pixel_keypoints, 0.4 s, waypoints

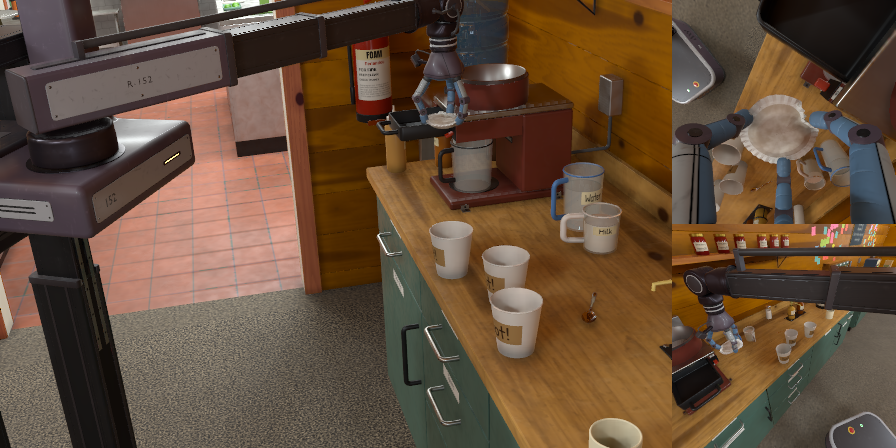R 249 -247 1925, 8 91 40, 99 -13 11, 70, tips 0 -47 147, 36 20 147, -36 20 147. Camera 837, -8 -91 -40

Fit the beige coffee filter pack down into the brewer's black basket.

R588244553573321553607315552t500501500i498499499m502499500
